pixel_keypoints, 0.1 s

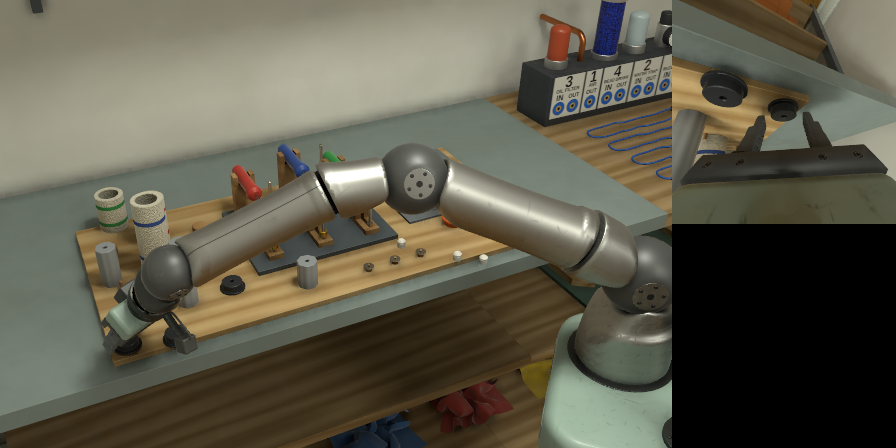R -337 176 1195, -48 49 73, -58 45 -68, 53. Base. Camera 825, -1 -84 -54

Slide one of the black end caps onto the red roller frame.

R313621503 B500500500
